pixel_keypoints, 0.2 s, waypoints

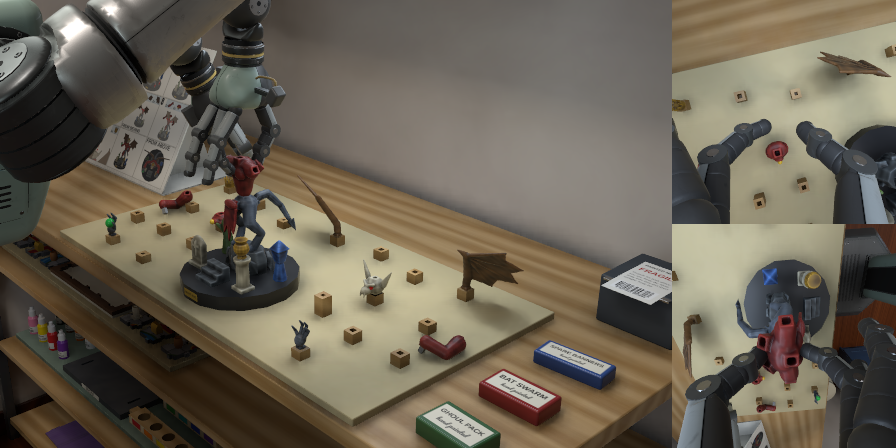R -137 -92 1336, -4 93 37, -74 22 -63, 31, tips 0 -25 145, 23 78 145, 0 24 147, -23 77 145. L -154 -114 1559, 42 76 49, 39 34 -86, 24, tips 0 22 145, 23 -103 129, 0 -20 147, -23 -103 129. Base. Camera 638, 0 -92 -39

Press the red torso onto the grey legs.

R410259490430375495391387486t500488500i500514493m500510500r500514492 L409315462449408461442399460t500500500i500500500m500500500r500500500 B500499500
